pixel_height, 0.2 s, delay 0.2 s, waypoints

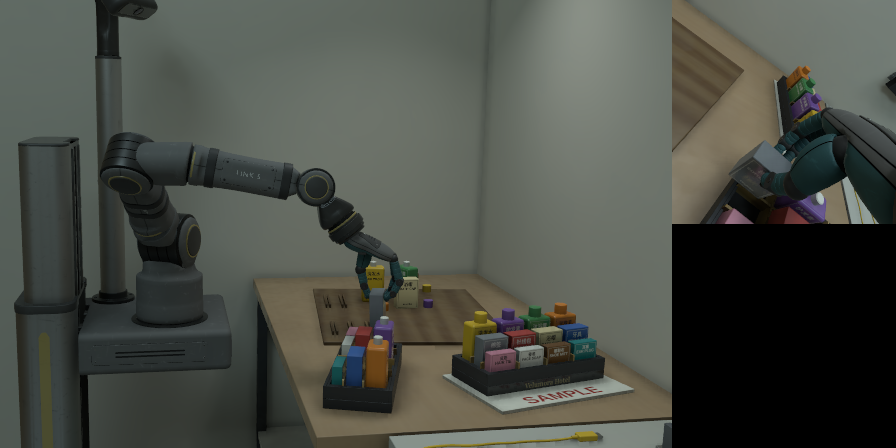R 82 342 1379, 4 100 9, 99 -2 -15, 20, tips 13 21 105, 18 54 105, 4 54 105. Base. Camera 470, 0 16 99, 100 -2 0

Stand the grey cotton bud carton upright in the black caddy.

R370298121500500500486t501509497i500495498m500497499 B500501500
